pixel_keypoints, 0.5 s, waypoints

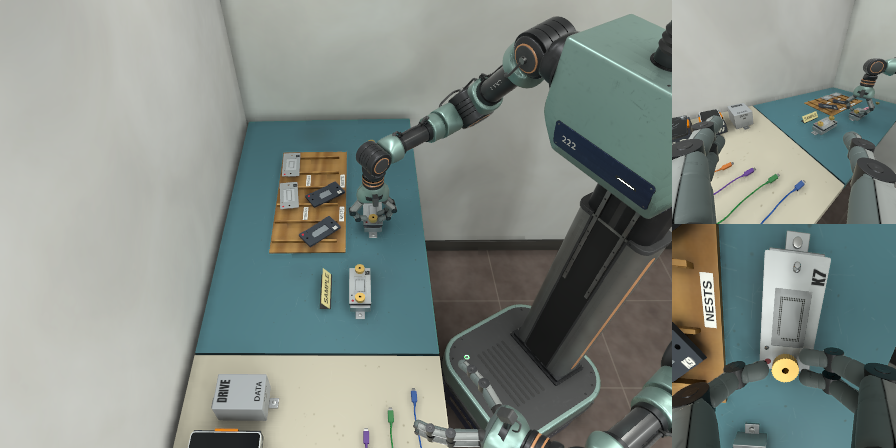R 107 -13 1417, 5 66 75, 99 -13 5, 28, tips 0 -23 130, 12 22 131, -12 22 131. L 197 312 875, -75 -33 58, 64 -60 49, 126, tips 0 75 145, 12 -74 147, -12 -74 147. Base. Camera 1095, -4 -66 -75

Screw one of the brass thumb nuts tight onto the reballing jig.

R536448500527497495543487504t500500500i500499500m500500500 L670813500 B500500500
